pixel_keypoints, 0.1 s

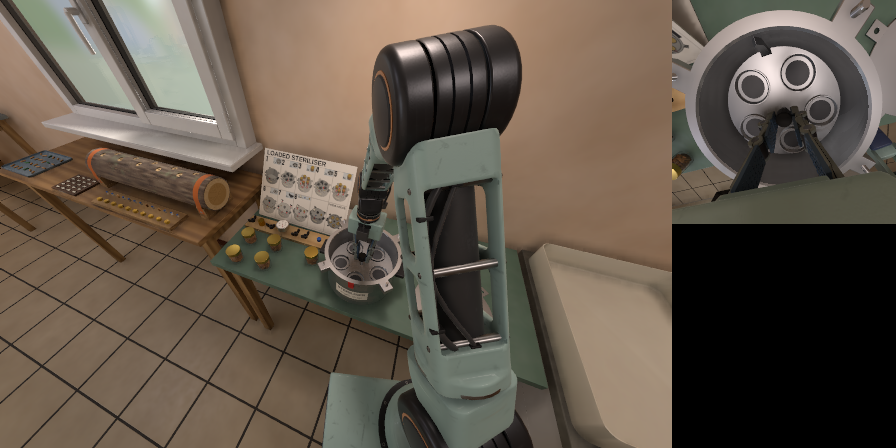R 88 103 741, 0 70 71, 92 27 -27, 25. Base. Camera 724, 0 -70 -71

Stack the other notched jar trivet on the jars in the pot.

R529508500517541503535549497 B500500500
